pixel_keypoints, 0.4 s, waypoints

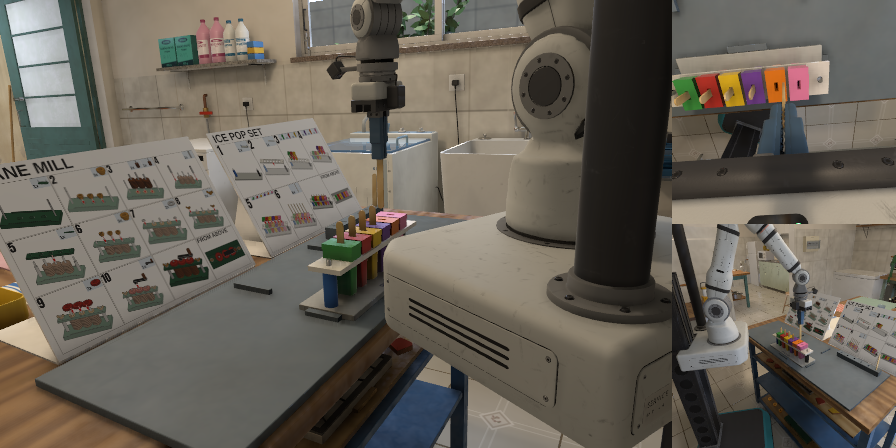R 77 -128 902, 5 96 28, 51 -26 82, 2. Base. Camera 1171, -5 -96 -26

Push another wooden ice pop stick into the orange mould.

R542290484540397488544395483 B500500500
